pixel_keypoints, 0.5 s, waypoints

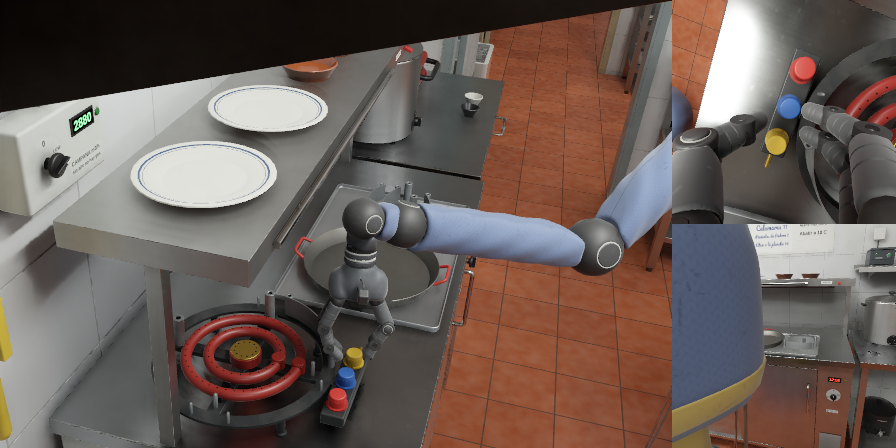R 33 239 1441, -6 95 32, -100 -5 -4, 38, tips 0 -31 177, 15 29 178, -15 30 178. Base. Camera 1070, 5 -86 -51

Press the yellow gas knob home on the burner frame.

R536588524535678514510656539t500500500i500499500m500501500 B500500500
